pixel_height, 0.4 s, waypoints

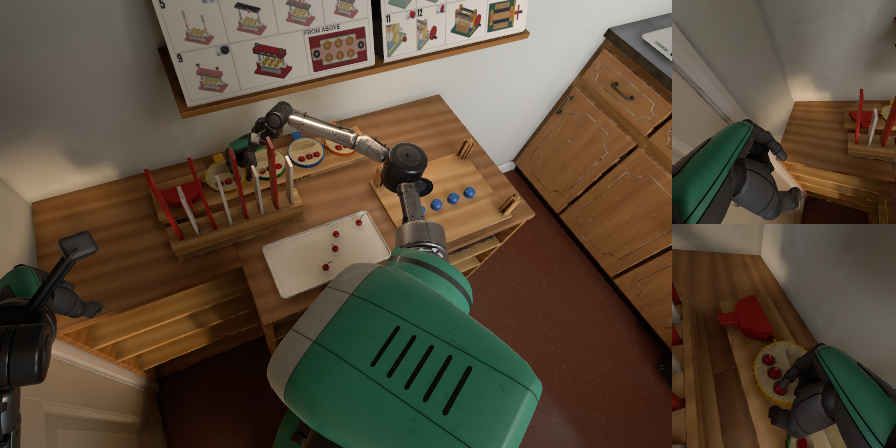R -185 866 651, -2 94 -35, -94 10 32, 13, tips 15 27 125, 15 67 125, 6 43 73, -10 41 65, -21 39 58. L -301 521 172, 14 96 25, 87 0 -49, 23, tips 14 -20 124, 15 -73 125, 6 -43 74, -10 -40 66, -22 -39 59. Base. Camera 923, 8 86 50, 100 -9 0

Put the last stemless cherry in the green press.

R288168098486469505501t500499500i500500500m500500500r500499500l500500501 L078295402500500500501t500500500m500500500r500500500l500500500 B500500500
